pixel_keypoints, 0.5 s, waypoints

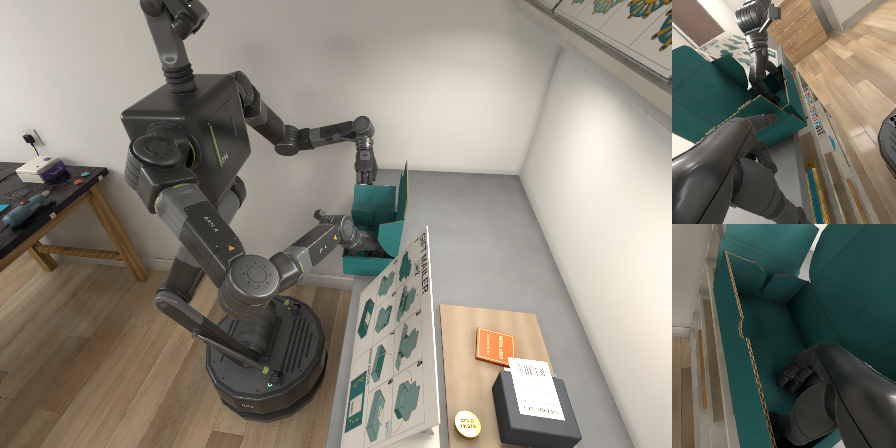R 81 108 1069, 4 77 64, 78 -43 46, 30, tips 15 24 125, 21 69 126, 4 69 125, -13 69 121, -27 71 109. L 93 -128 1278, 4 88 47, 1 -47 88, 82, tips 15 11 123, 28 -133 108, 5 -40 90, -10 -35 83, -24 -31 71. Base. Camera 1606, -4 -77 -64

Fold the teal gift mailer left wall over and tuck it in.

R525512506519560507529551503t501503499i500501499m501500500r500500500l500500500 L532398479532446459531453460t500486501i492545517m498455536r498450539l497444538 B500500500
